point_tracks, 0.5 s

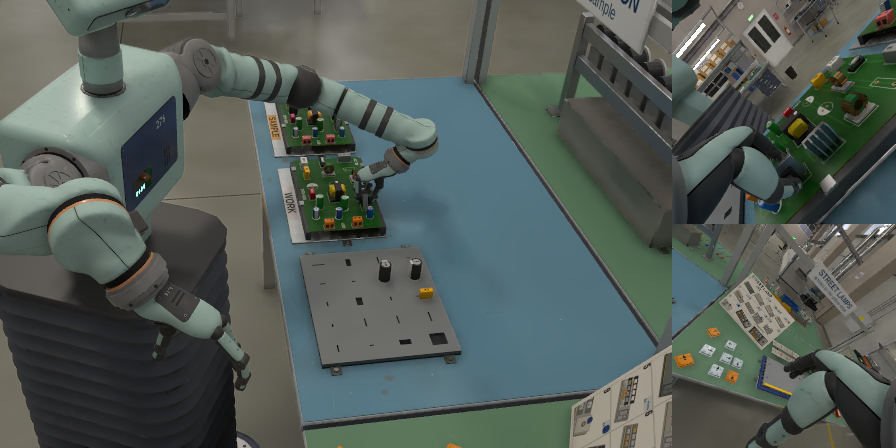R -148 153 817, -4 80 60, 96 19 -19, 81, tips 13 -10 103, 18 89 104, 3 90 105. L 68 -57 1756, -13 79 59, 98 0 21, 6, tips 13 -26 104, 13 -51 106, 5 -37 54. Base. Camera 1040, 4 -80 -60
0: (190.7, 280.8, 0.745)
1: (156.7, 353.2, 0.826)
2: (242.3, 374.3, 0.807)
3: (0.013, -0.010, 0.103)
4: (0.018, 0.089, 0.104)
5: (0.003, 0.090, 0.105)
10: (372.0, 155.1, 1.684)
11: (369.2, 198.6, 1.759)
12: (358.5, 198.5, 1.753)
13: (0.013, -0.026, 0.104)
14: (0.013, -0.051, 0.106)
15: (0.005, -0.037, 0.054)
base: (0.000, 0.000, 0.000)

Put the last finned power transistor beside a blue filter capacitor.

0: (191.7, 280.4, 0.745)
1: (157.6, 352.7, 0.827)
2: (243.1, 373.9, 0.807)
10: (373.6, 157.1, 1.675)
11: (368.6, 198.0, 1.756)
12: (360.3, 197.9, 1.752)
13: (0.013, -0.031, 0.103)
14: (0.014, -0.046, 0.104)
15: (0.005, -0.037, 0.055)
